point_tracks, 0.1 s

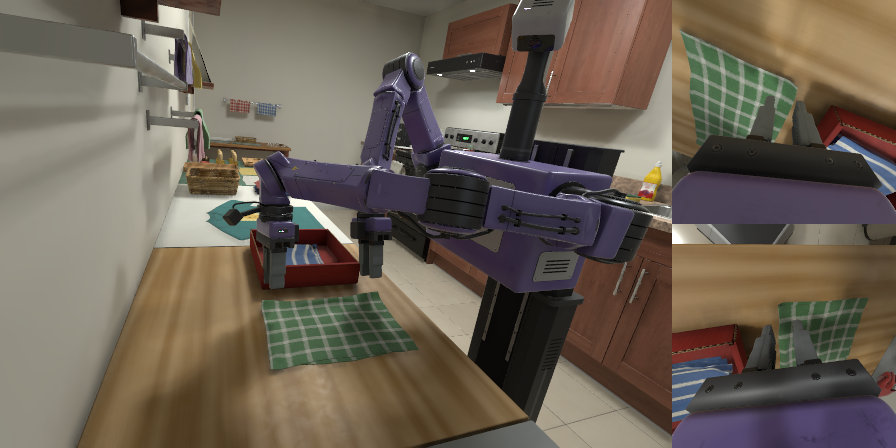R 80 108 794, 0 100 3, 48 2 -88, 27. L -126 112 705, -4 99 14, -47 -14 87, 27. Base. Camera 393, 11 -95 -30
0: (369.9, 217.9, 0.791)
1: (364.2, 269.0, 0.814)
2: (376.0, 271.9, 0.773)
10: (274.0, 219.9, 0.688)
11: (269.3, 275.3, 0.725)
12: (276.8, 281.9, 0.684)
base: (0.000, 0.000, 0.000)

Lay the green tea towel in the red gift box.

0: (369.2, 214.5, 0.784)
1: (362.5, 265.8, 0.810)
2: (375.2, 269.0, 0.769)
10: (276.5, 218.3, 0.676)
11: (270.9, 274.5, 0.714)
12: (279.8, 281.2, 0.674)
